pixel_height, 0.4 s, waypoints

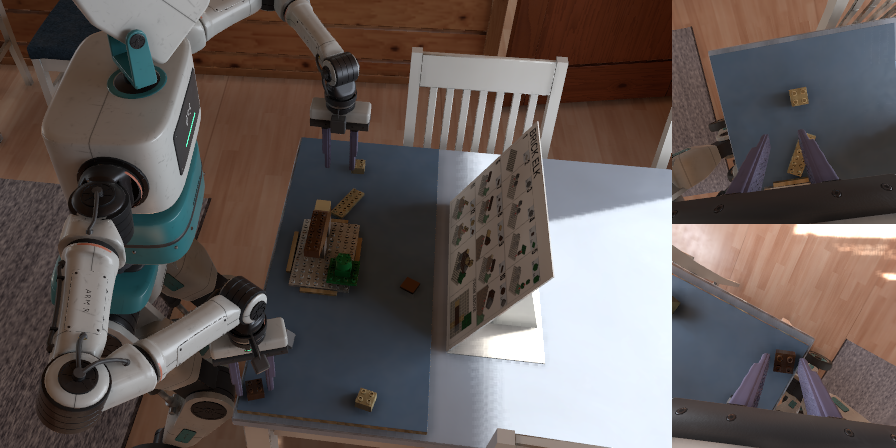R -141 1187 703, 0 100 0, -98 0 -21, 46. L 19 1139 1263, 1 100 0, 99 0 -14, 45. Base. Camera 1224, 1 73 68, 100 -1 0

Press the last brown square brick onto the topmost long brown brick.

R253385031500500500460 L339161085 B500500500
